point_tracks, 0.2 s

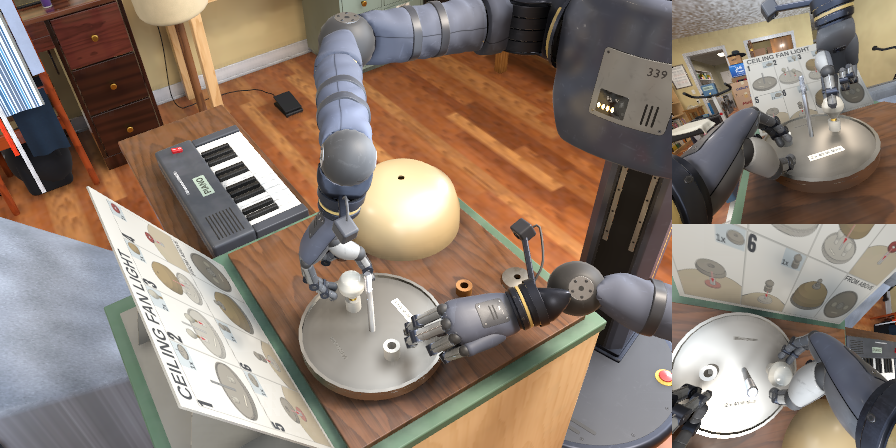R 19 88 912, 49 64 59, -87 35 33, 47, tips 14 16 124, 24 78 126, 6 78 126, -10 40 61, -21 39 56. L 124 160 874, -58 46 67, 76 2 64, 18, tips 15 -30 124, 24 -64 125, 6 -64 125, -10 -40 66, -22 -39 59. Camera 778, -9 -73 -67
0: (306.7, 230.6, 0.841)
1: (367.5, 273.9, 0.901)
2: (328.3, 288.3, 0.923)
3: (0.014, 0.016, 0.124)
4: (0.024, 0.078, 0.126)
5: (0.006, 0.078, 0.126)
6: (-0.010, 0.040, 0.061)
7: (-0.021, 0.039, 0.056)
10: (481.9, 302.9, 0.793)
11: (429.2, 332.3, 0.887)
12: (411.4, 334.9, 0.862)
13: (0.015, -0.030, 0.124)
14: (0.024, -0.064, 0.125)
15: (0.006, -0.064, 0.125)
16: (-0.010, -0.040, 0.066)
17: (-0.022, -0.039, 0.059)

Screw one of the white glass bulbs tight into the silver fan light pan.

0: (309.9, 243.2, 0.823)
1: (364.6, 267.9, 0.910)
2: (330.2, 296.8, 0.911)
3: (0.015, 0.015, 0.124)
4: (0.024, 0.079, 0.126)
5: (0.006, 0.077, 0.126)
6: (-0.010, 0.041, 0.063)
7: (-0.021, 0.039, 0.057)
10: (480.6, 308.1, 0.800)
11: (433.8, 336.4, 0.900)
12: (406.4, 340.9, 0.862)
13: (0.007, -0.010, 0.125)
17: (-0.021, -0.039, 0.060)
